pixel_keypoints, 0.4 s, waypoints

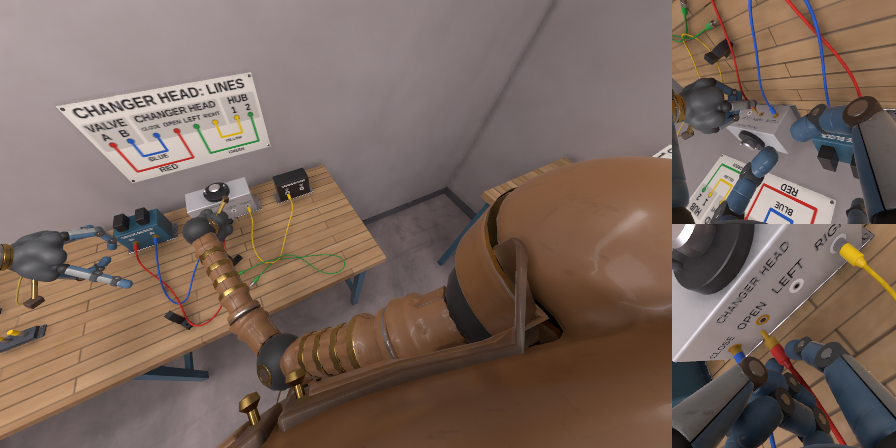R -470 5 907, -29 -5 96, 32 94 15, 0, tips 0 28 137, 15 0 182, 0 -24 92, -15 0 181. L -666 87 668, 38 7 92, -50 85 14, 26, tips 0 23 163, 146 0 157, 0 -23 163, -141 0 162. Base. Camera 809, 1 -58 -81

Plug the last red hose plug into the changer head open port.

R379506516384500514386506514t500507486i489499495m500502511r510500495 L215545501275553502281530500t500501499i500500500m500500500r496500496 B500500500
